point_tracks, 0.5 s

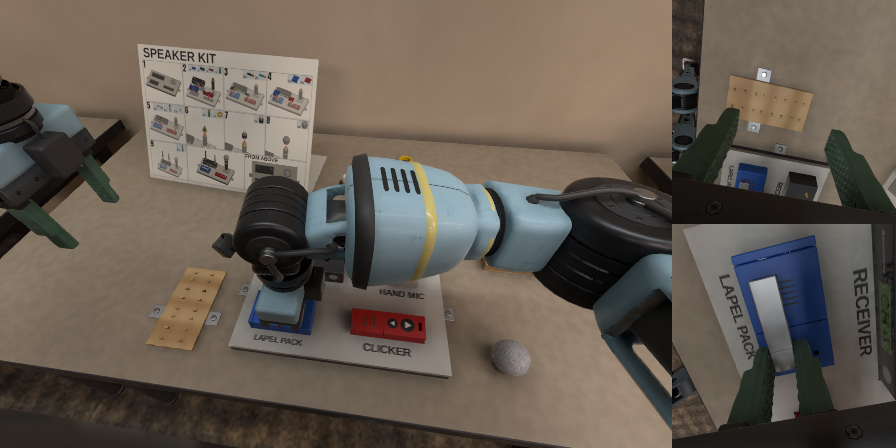R -61 136 442, 0 66 75, 13 -74 66, 17. L -319 -11 366, 0 66 75, 13 -74 66, 69. Base. Camera 479, 0 -66 -75
0: (285.4, 269.1, 0.352)
1: (292.8, 322.8, 0.430)
2: (298.1, 300.0, 0.455)
10: (4.6, 129.0, 0.276)
11: (108.2, 190.8, 0.396)
12: (59.1, 241.6, 0.337)
base: (0.000, 0.000, 0.000)

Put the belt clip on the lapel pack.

0: (286.3, 273.0, 0.359)
1: (294.7, 319.9, 0.442)
2: (297.5, 307.6, 0.456)
10: (4.9, 129.0, 0.277)
11: (108.3, 190.8, 0.396)
12: (59.3, 241.6, 0.337)
